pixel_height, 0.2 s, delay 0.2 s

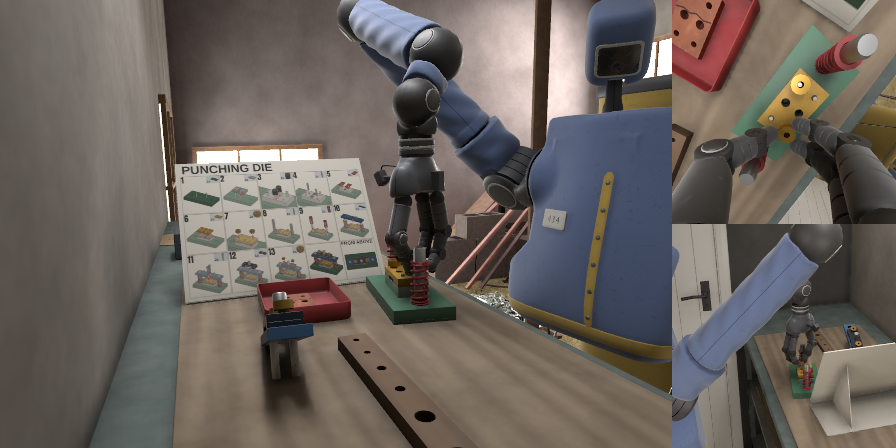R 134 187 775, 1 100 -1, 72 0 69, 16, tips 0 -19 176, 15 20 178, -15 19 178. Camera 281, 0 15 99, 100 3 0

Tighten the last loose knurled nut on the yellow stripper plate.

R416260093500553500484t500519491i500483493m500485494
